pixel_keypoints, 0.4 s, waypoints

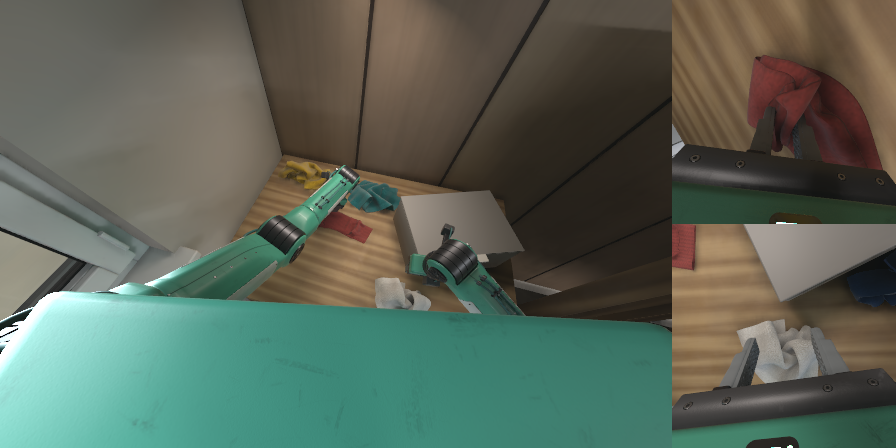R 247 138 656, 5 30 95, 98 16 -10, 60. L -63 -31 918, -49 63 61, 77 -1 63, 21. Base. Head 3 58. Camera 1591, 0 -53 -85

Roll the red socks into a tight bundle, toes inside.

L498450472490481480482481482 B500500500 E499500
